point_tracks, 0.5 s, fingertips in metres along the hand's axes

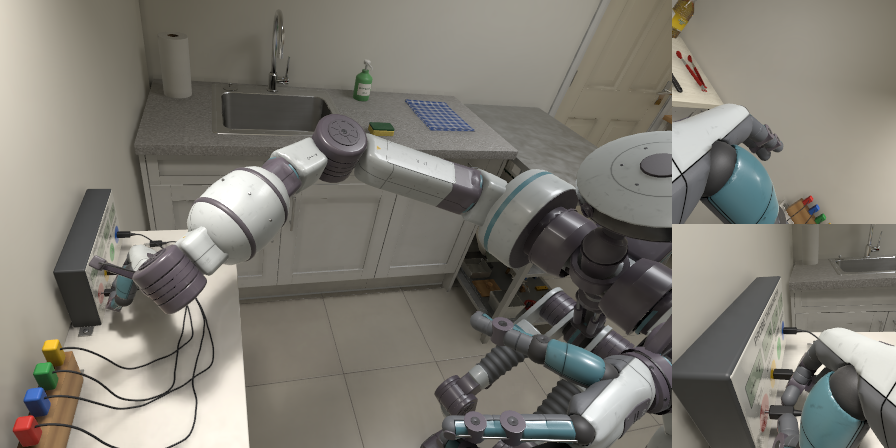R -434 137 817, -69 60 41, -8 -62 78, 2, tips 22 42 133, 27 72 137, 9 55 79. L 144 155 431, -90 -19 38, 42 -54 73, 119, tips 21 14 152, 30 -130 154, 6 -130 154. Base. Camera 1612, 14 -79 -60
0: (145.2, 257.8, 0.768)
1: (112.8, 296.5, 0.808)
2: (116.5, 288.3, 0.825)
3 thumb: (0.022, 0.042, 0.133)
4 index: (0.027, 0.072, 0.137)
5 middle: (0.009, 0.055, 0.079)
10: (606.7, 413.7, 0.385)
11: (483.9, 323.8, 0.481)
12: (459.9, 432.7, 0.380)
13 thumb: (0.021, 0.014, 0.152)
14 index: (0.030, -0.130, 0.154)
15 middle: (0.006, -0.130, 0.154)
base: (0.000, 0.000, 0.000)

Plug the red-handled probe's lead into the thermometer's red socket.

0: (145.7, 257.9, 0.768)
1: (112.9, 297.3, 0.807)
2: (117.2, 287.7, 0.827)
3 thumb: (0.024, 0.041, 0.133)
4 index: (0.027, 0.076, 0.136)
5 middle: (0.009, 0.055, 0.086)
10: (606.6, 413.7, 0.385)
11: (483.9, 323.9, 0.482)
12: (459.9, 432.8, 0.380)
